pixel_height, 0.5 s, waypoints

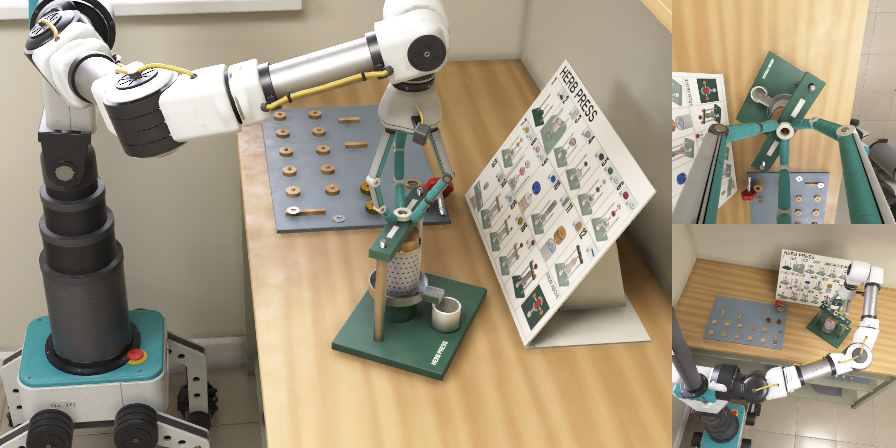R 110 832 1295, 0 100 0, -92 0 39, 23, tips 0 -16 199, 16 10 200, -16 10 200. Base. Camera 1025, 1 55 83, 100 -2 0

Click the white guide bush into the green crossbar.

R403211193500500500506t500496500i502501499m498501499 B500500500
